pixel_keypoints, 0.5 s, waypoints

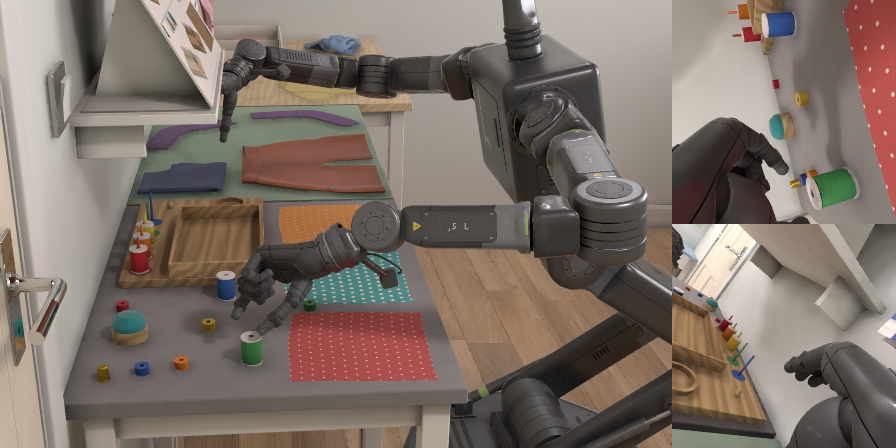R -257 -199 1997, -23 96 -18, -32 -25 -92, 96, tips 15 -12 123, 21 106 124, 4 106 125, -13 107 122, -28 104 102. L -118 132 1354, -59 76 -27, 67 28 -68, 27, tips 15 -18 124, 15 -76 126, 7 -44 74, -10 -40 66, -22 -39 59. Base. Camera 1478, 0 -93 -38

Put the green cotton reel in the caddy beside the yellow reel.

R390275500t500500500 L467545497426652497406635497t500500500i500500500m500500500r500500499l501500501 B500500500
